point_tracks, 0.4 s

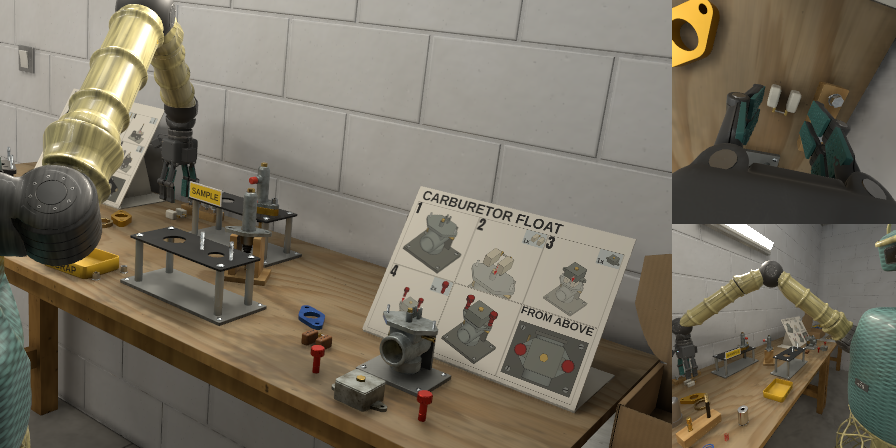R -419 -81 2100, -9 96 28, 65 -15 75, 59. Base. Camera 595, 9 -96 -27
0: (178.7, 147.9, 2.067)
1: (165.1, 194.2, 2.071)
2: (188.7, 190.5, 2.130)
base: (0.000, 0.000, 0.000)

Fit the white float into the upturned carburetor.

0: (178.5, 150.2, 2.069)
1: (164.8, 196.5, 2.072)
2: (188.4, 192.8, 2.131)
